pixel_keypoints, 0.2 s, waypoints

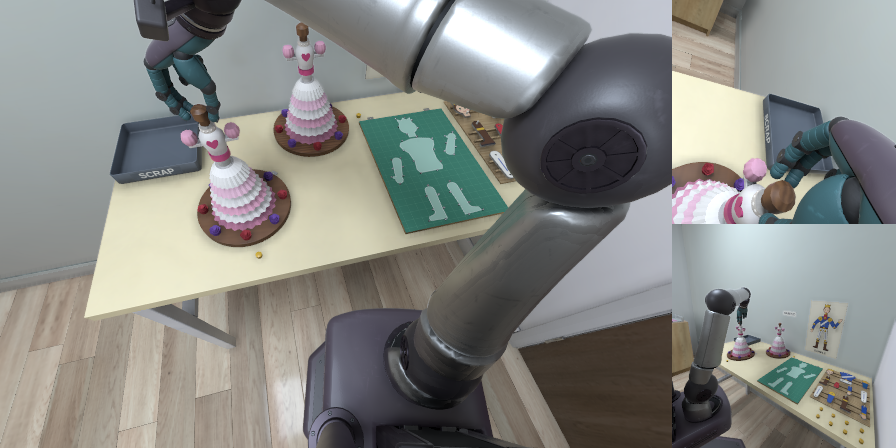R -215 -177 436, 2 52 85, -97 -21 15, 30, tips 16 25 125, 24 69 125, 6 69 125, -10 40 65, -22 40 57. Base. Camera 547, 0 -52 -86

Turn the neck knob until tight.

R322200498375323521352336477t499506500i500496500m500495500r500500501l501499502 B500500500
